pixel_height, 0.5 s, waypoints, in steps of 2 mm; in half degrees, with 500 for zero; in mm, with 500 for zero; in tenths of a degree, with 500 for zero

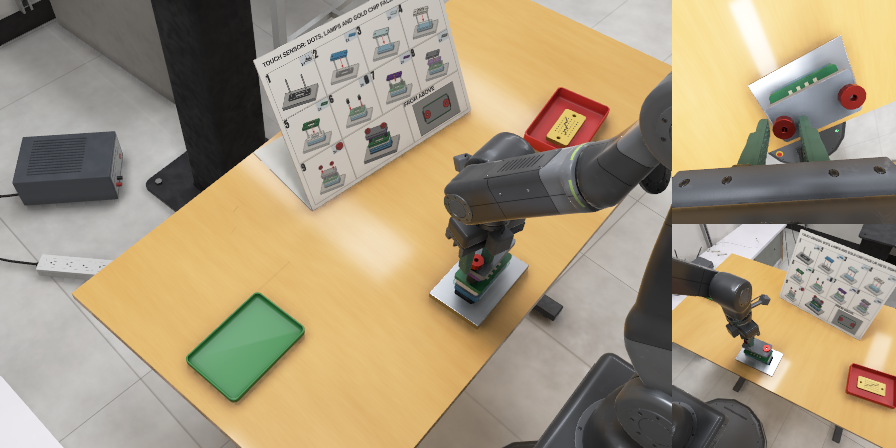R 223 969 658, 0 100 0, 89 0 46, 32. Base. Camera 1863, 0 80 60, 100 0 0

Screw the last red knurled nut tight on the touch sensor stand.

R475259447500489500500 B500500500
